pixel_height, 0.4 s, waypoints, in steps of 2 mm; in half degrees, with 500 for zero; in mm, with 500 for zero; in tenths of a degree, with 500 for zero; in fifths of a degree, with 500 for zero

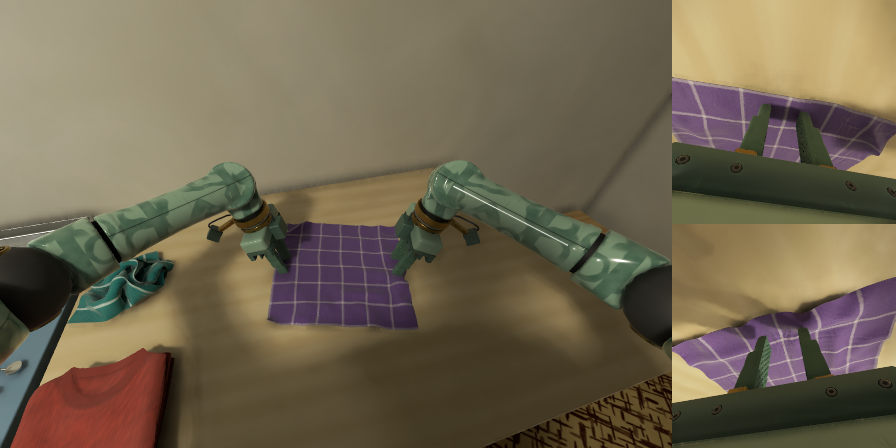R 132 471 402, -31 95 1, -7 -1 -100, 33. L -115 486 417, 31 95 -1, 3 0 100, 31. Base. Head 0 42. Camera 1282, 0 67 74, 100 0 0

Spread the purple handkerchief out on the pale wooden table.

R395266397500500500500 L283261397500500500500 B500500500
